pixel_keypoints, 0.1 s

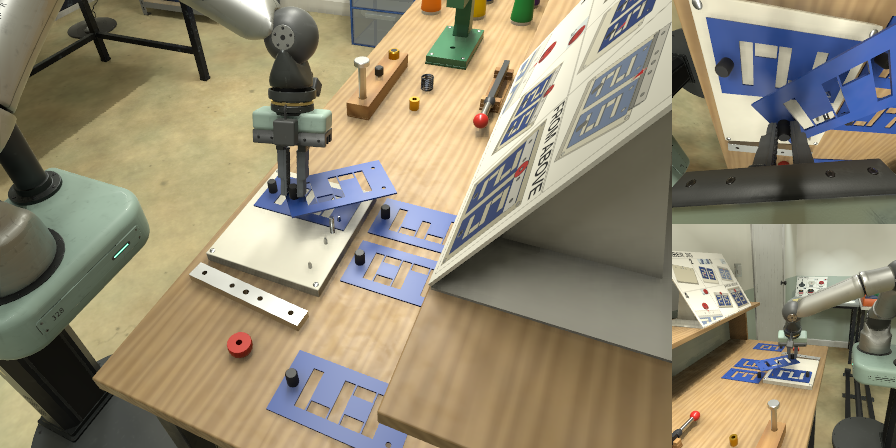R -66 -57 802, -2 92 39, 98 10 -19, 15. Base. Camera 600, -6 -71 -70

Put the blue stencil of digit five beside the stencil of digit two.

R440339488429450494440455493 B500500500
